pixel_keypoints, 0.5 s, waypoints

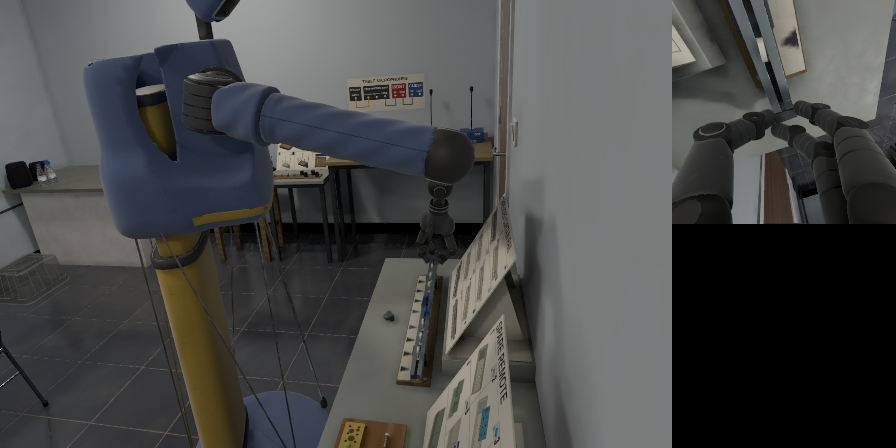R 331 110 1637, 5 85 52, -82 -26 50, 7, tips 0 -22 175, 15 21 179, -15 -6 171. Base. Camera 798, -10 -92 -37

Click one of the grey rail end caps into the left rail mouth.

R601504492600551493596549490t500524490i500473489m500495498 B500500500
